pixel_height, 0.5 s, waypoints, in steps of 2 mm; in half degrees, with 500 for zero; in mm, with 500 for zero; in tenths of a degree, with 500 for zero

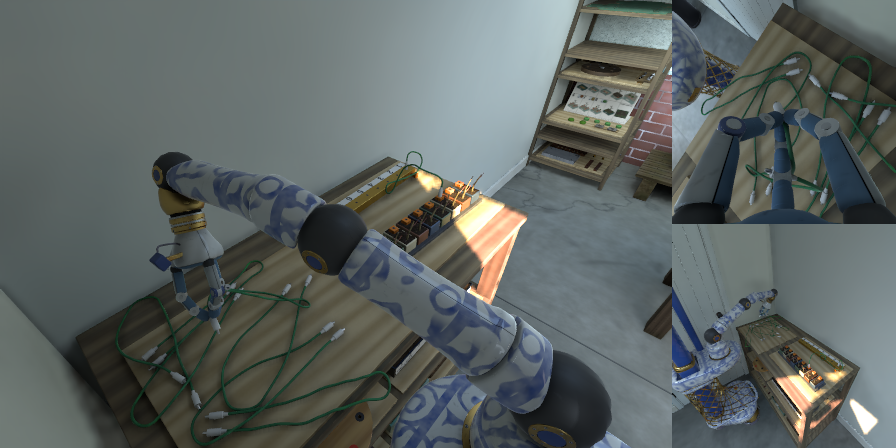R -243 525 410, 18 83 -53, -73 47 50, 2, tips 0 -10 144, 9 3 147, -8 1 147. Base. Camera 1537, -2 63 78, 100 3 0

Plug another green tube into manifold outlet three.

R202278532518479524498t500503499i487494493m512496494 B500500500
